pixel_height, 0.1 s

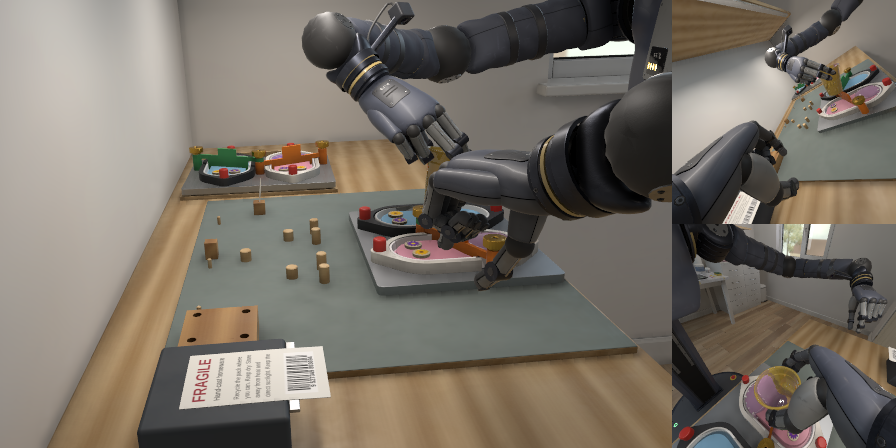R 141 203 819, 50 85 19, 41 -3 -91, 53, tips 16 12 124, 23 81 126, 6 79 125, -10 43 56, -22 42 51. L 108 213 514, -23 91 34, 50 41 -76, 22, tips 15 -21 124, 15 -72 125, 6 -43 74, -10 -40 66, -22 -39 59. Base. Camera 360, -1 33 94, 100 3 0

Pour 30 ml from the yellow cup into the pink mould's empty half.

R416152160500526494485t501510499i499494500m500496500r500499500l500500500 L465254147500500500499t500501500i501500500m500500500r500500500l500500500 B500500500
